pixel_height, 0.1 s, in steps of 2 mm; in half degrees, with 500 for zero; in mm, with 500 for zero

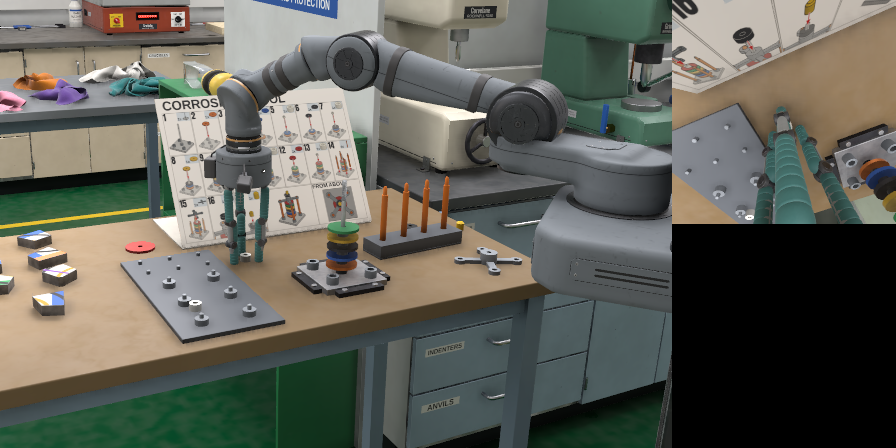R -152 586 1533, 1 100 -1, 66 0 75, 37. Camera 1401, 1 32 95, 100 -3 0

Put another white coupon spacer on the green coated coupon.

R244252407500500500474
